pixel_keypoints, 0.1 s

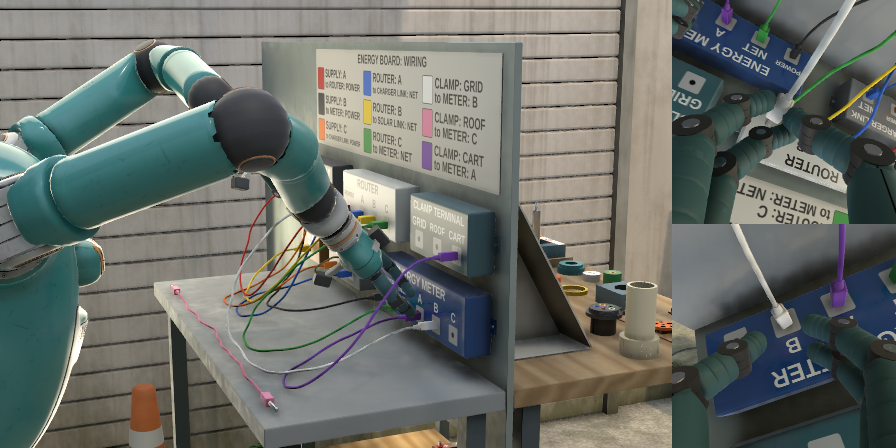R 105 119 1464, 61 67 43, -15 -44 89, 27, tips 0 -21 145, 12 21 147, -12 25 148. L -44 -36 1564, 63 67 38, -60 12 79, 0, tips 0 8 144, 12 -14 148, -12 3 143. Base. Camera 510, -1 -98 -19

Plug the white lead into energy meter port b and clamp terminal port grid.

R517533498566621499561599496t500501499i500500500m500496499 L424389500t500486493i500518492m500506497 B500500500
